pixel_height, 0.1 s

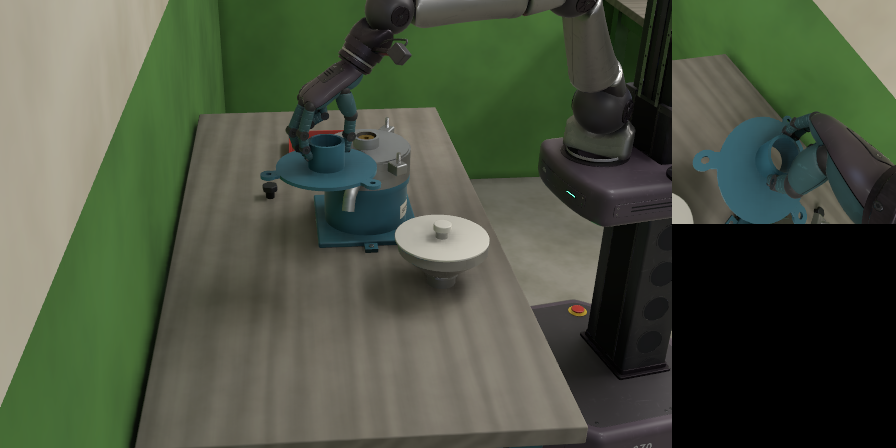R -19 549 1273, 0 100 0, -93 0 -36, 51, tips 15 13 125, 24 79 126, 6 79 125, -10 42 56, -22 41 51. Base. Camera 784, 0 48 88, 100 0 0

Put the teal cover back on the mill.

R339117265500511500485t502537491i498480496m500482495r500500500l501499501 B500500500
